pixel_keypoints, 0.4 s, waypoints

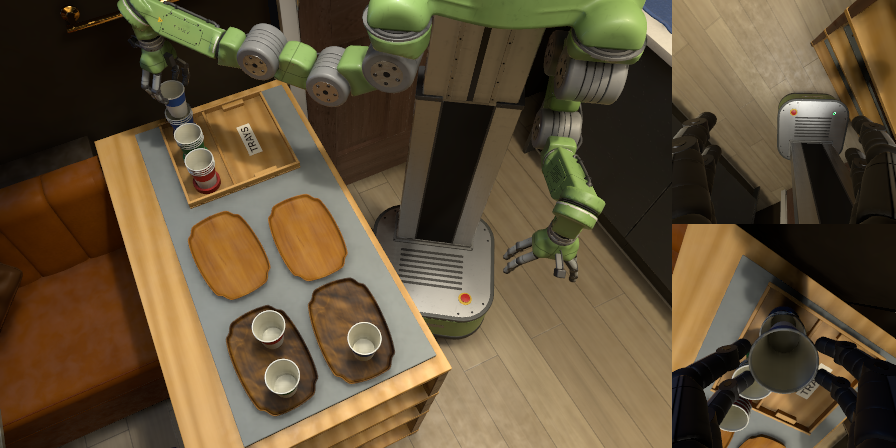R -451 -369 1482, 2 52 85, 52 -73 43, 62, tips 19 -39 147, 18 39 147, -18 39 147, -18 -39 147. L 477 100 1275, 2 52 85, -99 -12 10, 126, tips 18 74 147, 18 -74 147, -18 -74 147, -18 74 147. Base. Camera 2048, -2 -52 -85

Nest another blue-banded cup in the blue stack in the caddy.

R328273537331333536349309533t500501500i500499500m500497500r500502500 L718524500 B500500500
